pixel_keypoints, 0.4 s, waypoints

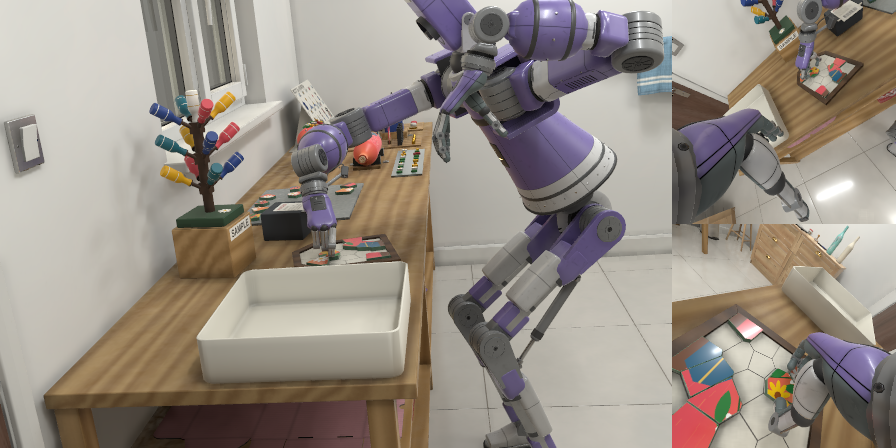R -15 68 1749, 9 93 36, 14 35 -93, 29, tips 16 16 107, 16 77 108, 6 44 72, -10 41 64. L 268 -157 1467, 39 91 11, 92 -38 -14, 96, tips 15 12 123, 21 -106 124, 4 -106 125, -12 -107 122. Base. Camera 560, -11 -96 -27

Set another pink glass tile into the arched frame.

R468420532474487529473496533t500500500i500500500m500500502r500500501 L613293500 B500500500
